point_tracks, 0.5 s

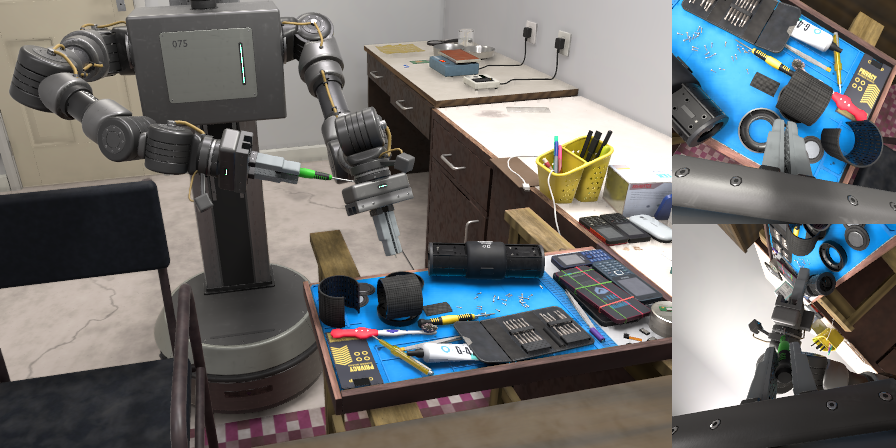R -74 -87 1007, 98 18 8, -16 53 83, 16. L 98 41 1032, 27 96 0, -87 25 -43, 3. Camera 611, -3 -89 -46
0: (220.5, 158.2, 0.997)
1: (292.3, 165.2, 0.992)
2: (290.2, 177.9, 1.022)
10: (372.6, 180.1, 1.032)
11: (385.9, 248.6, 1.027)
12: (396.8, 245.1, 1.037)

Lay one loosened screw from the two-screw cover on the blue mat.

0: (220.7, 158.1, 0.997)
1: (292.1, 167.9, 0.998)
2: (290.9, 175.0, 1.015)
10: (364.1, 209.8, 1.052)
11: (372.4, 277.8, 1.046)
12: (383.0, 275.4, 1.052)
